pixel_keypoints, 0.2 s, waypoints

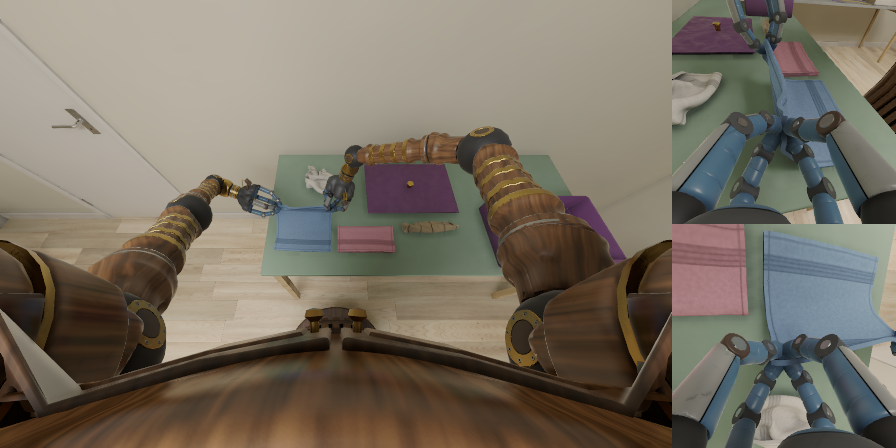R -23 -77 1032, -33 61 72, -72 -66 23, 5, tips 0 -13 176, 11 -3 174, -2 11 175, -12 2 175. L -268 -75 1036, 91 35 23, 13 28 -95, 3, tips 0 11 176, 13 0 177, 5 -11 176, -11 2 176. Base. Head 0 62. Camera 1786, 0 -46 -89

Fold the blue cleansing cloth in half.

R503446499495475501493472498t500513491i481503487m502479486r522498486 L416460500441475506442475494t500488491i476499484m495522485r522498485 E501500
